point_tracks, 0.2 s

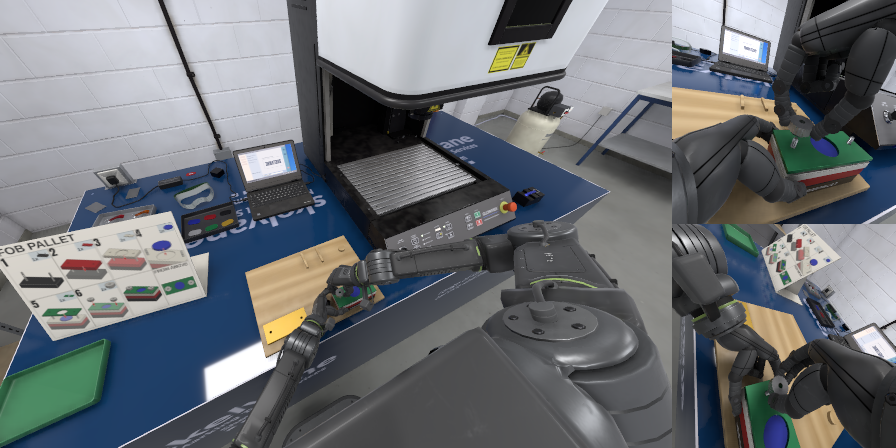R 12 201 660, 0 68 73, -92 -30 27, 19, tips 13 23 104, 20 55 105, 5 55 105, -9 36 47, -19 35 43. L 14 243 705, 75 11 65, 44 65 -62, 51, tips 13 -9 104, 20 -73 105, 5 -73 105, -9 -36 48, -18 -35 44. Base. Head -26 47. Camera 723, 0 -68 -73
0: (339.7, 269.7, 0.572)
1: (345.1, 293.7, 0.654)
2: (333.1, 288.8, 0.665)
3: (0.013, 0.023, 0.104)
4: (0.020, 0.055, 0.105)
5: (0.005, 0.055, 0.105)
6: (-0.009, 0.036, 0.047)
7: (-0.019, 0.035, 0.043)
10: (307.7, 305.1, 0.628)
11: (344.8, 310.3, 0.683)
12: (334.6, 290.6, 0.727)
13: (0.013, -0.009, 0.104)
14: (0.020, -0.073, 0.105)
15: (0.005, -0.073, 0.105)
16: (-0.009, -0.036, 0.048)
17: (-0.018, -0.035, 0.044)
base: (0.000, 0.000, 0.000)
head: (-0.453, 0.821)

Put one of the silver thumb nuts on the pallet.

0: (339.8, 270.4, 0.577)
1: (342.8, 293.2, 0.662)
2: (335.5, 290.2, 0.668)
3: (0.013, 0.036, 0.101)
4: (0.018, 0.047, 0.102)
5: (0.004, 0.049, 0.102)
7: (-0.018, 0.035, 0.043)
10: (307.8, 305.2, 0.628)
11: (343.7, 308.3, 0.688)
12: (335.6, 292.6, 0.723)
13: (0.016, -0.049, 0.092)
14: (0.018, -0.051, 0.102)
15: (0.005, -0.050, 0.099)
16: (-0.009, -0.036, 0.047)
17: (-0.018, -0.035, 0.043)
